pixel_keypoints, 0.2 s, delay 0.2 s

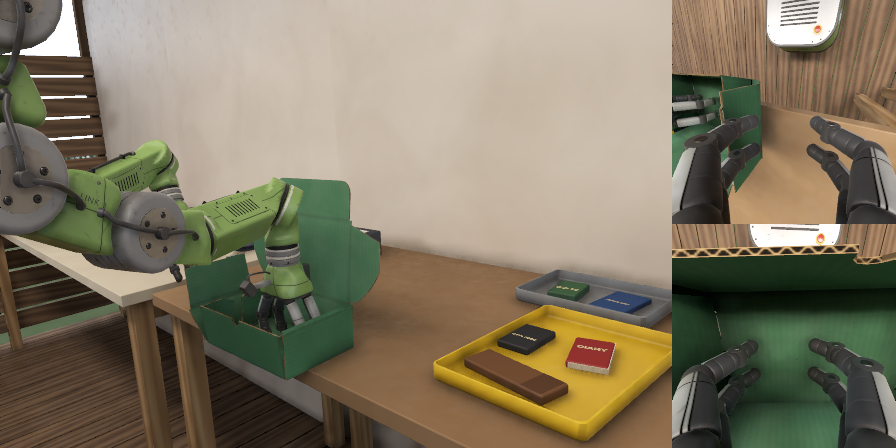R -81 212 952, 7 98 20, -70 -10 71, 56, tips 18 -36 147, 18 36 146, -18 36 146, -18 -37 146. L -306 97 1125, 35 93 -12, -61 32 72, 56, tips 18 36 146, 18 -35 146, -18 -36 146, -18 36 147. Base. Camera 406, -7 -98 -20

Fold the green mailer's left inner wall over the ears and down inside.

R449591501469695498441677502t500499500i500503502m500498500r500505501 L345493489355578493371565489t500501500i500500500m500500500r500500500 B500500500
